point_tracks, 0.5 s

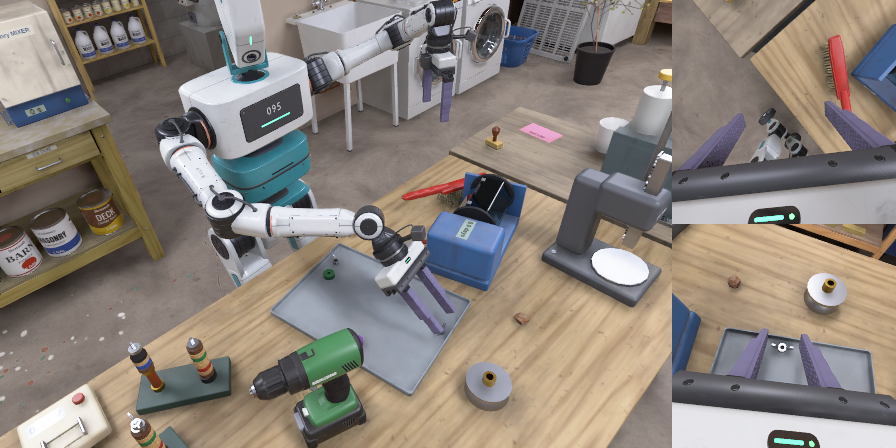R 225 198 953, 61 78 15, -58 56 -59, 51. L 290 -342 1315, 9 77 64, 20 61 -76, 128. Base. Camera 832, -9 -77 -64
0: (408.0, 273.3, 0.935)
1: (448.2, 305.3, 0.974)
2: (433.7, 328.2, 0.932)
10: (436.6, 65.7, 1.239)
11: (444.1, 117.1, 1.259)
12: (425.2, 96.2, 1.372)
base: (0.000, 0.000, 0.000)

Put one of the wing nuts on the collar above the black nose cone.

0: (407.2, 282.8, 0.952)
1: (446.8, 313.9, 0.991)
2: (432.5, 336.7, 0.949)
